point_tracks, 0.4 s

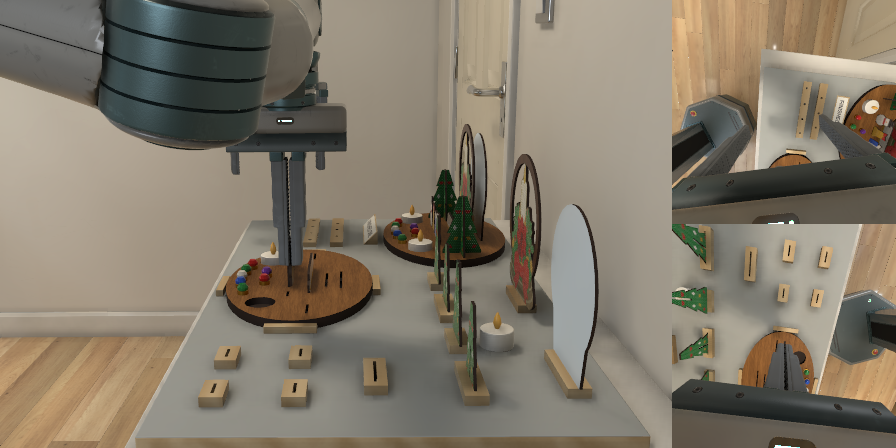R -51 33 864, 1 97 24, -100 1 3, 2. L -94 -97 1240, 1 97 25, 97 -7 22, 128. Camera 343, -2 -97 -24
0: (286.9, 146.3, 0.835)
1: (299.7, 251.7, 0.864)
2: (280.1, 251.8, 0.864)
10: (275.0, 88.3, 1.210)
11: (321.7, 160.7, 1.257)
12: (231.8, 165.5, 1.223)

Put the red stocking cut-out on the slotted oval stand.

0: (282.1, 157.0, 0.908)
1: (294.1, 253.7, 0.937)
2: (277.5, 253.9, 0.938)
10: (275.0, 88.4, 1.211)
11: (321.8, 160.8, 1.257)
12: (231.9, 165.6, 1.224)
